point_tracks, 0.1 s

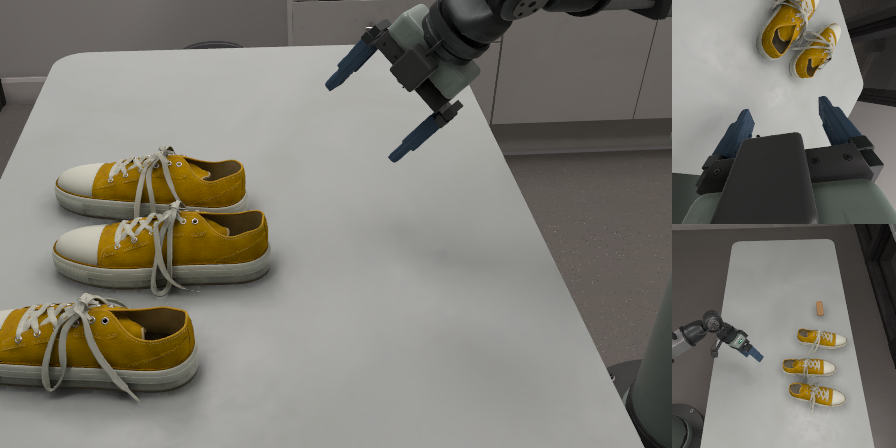R 38 -121 894, -58 51 64, -66 -75 -1, 94. Camera 620, 1 -81 -59
0: (442.4, 42.0, 0.818)
1: (404.0, 151.9, 0.895)
2: (335.4, 74.0, 0.894)

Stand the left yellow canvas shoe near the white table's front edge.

0: (417.8, 56.7, 0.831)
1: (371.3, 170.0, 0.886)
2: (318.4, 87.3, 0.913)
